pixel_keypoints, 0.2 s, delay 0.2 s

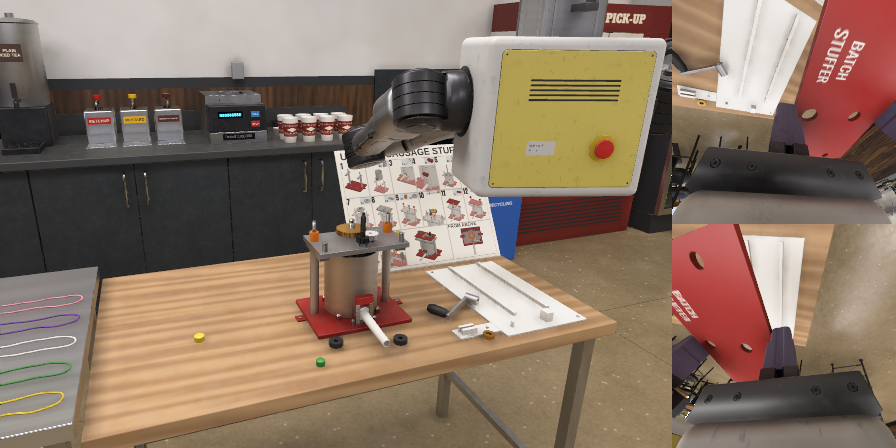R 530 -150 1429, -19 96 20, 82 4 57, 0. L 413 -119 1342, 18 88 44, 82 -39 43, 0. Base. Camera 631, 1 -95 -33

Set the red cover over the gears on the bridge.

R698355498685418497689420497 L654365501659427502654431502 B500500514
